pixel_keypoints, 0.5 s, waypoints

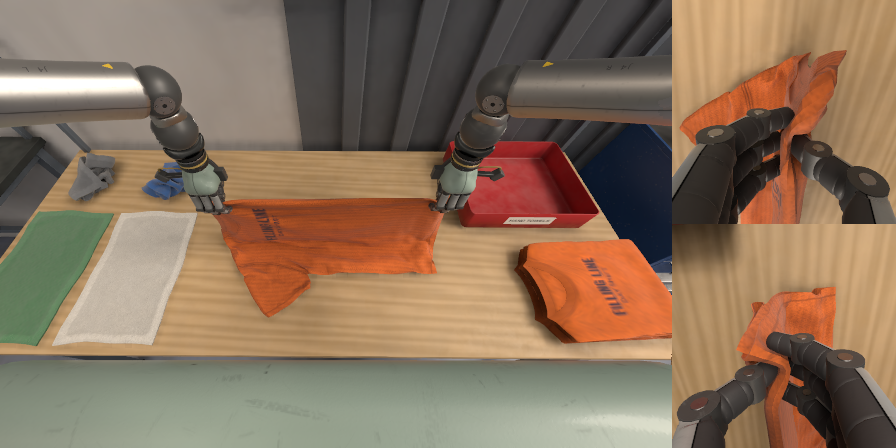R 270 -50 701, -1 55 83, 0 83 -55, 1, tips 0 -13 144, 23 -4 144, 0 6 148, -23 -1 145. L -298 -46 700, 0 56 83, 0 -83 56, 2, tips 0 13 145, 23 -1 145, 0 -7 147, -23 -3 146. Base. Head 0 57. Camera 1579, 0 -54 -84

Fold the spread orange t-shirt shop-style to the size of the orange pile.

R610424593595463580595469588t500513494i500498499m500488495r500495498 L377426593394465580393472588t500485493i500505497m500512495r500506497 B500500500
